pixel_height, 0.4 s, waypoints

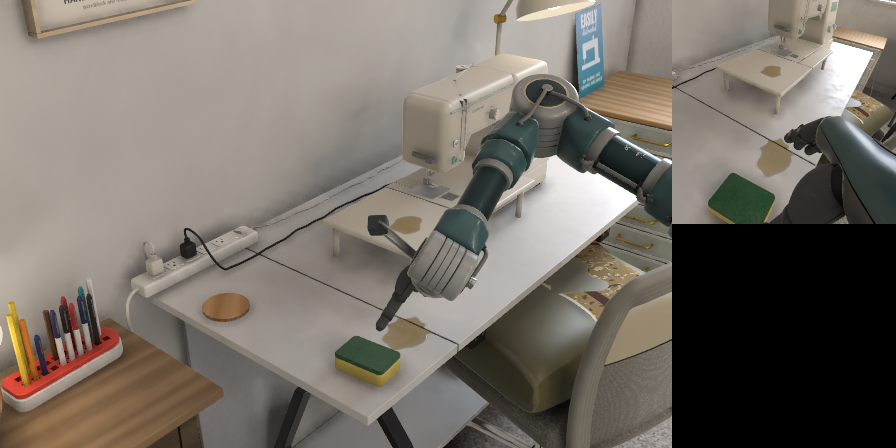R 83 677 1044, -42 86 29, 46 -7 88, 96, tips 15 -12 123, 21 106 124, 4 106 125, -13 107 122, -28 104 102. Camera 833, -1 46 89, 100 2 0

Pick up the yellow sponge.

R397316127t500500500i500500500
